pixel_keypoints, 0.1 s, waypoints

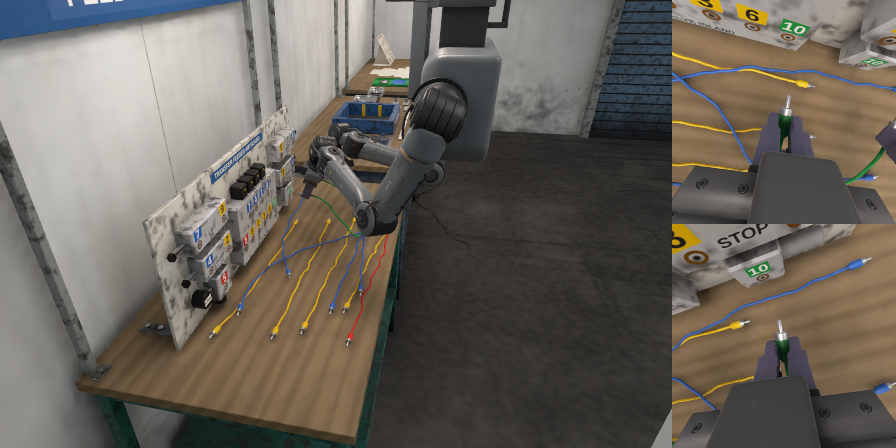R -66 -182 1749, -39 71 59, 36 -47 81, 14. L -103 -110 1595, -32 68 66, 22 -63 75, 14. Base. Camera 871, -2 -87 -49

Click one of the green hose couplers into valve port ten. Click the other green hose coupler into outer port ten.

R485405516473444516475441510 L471426516463461511461466518 B500500500
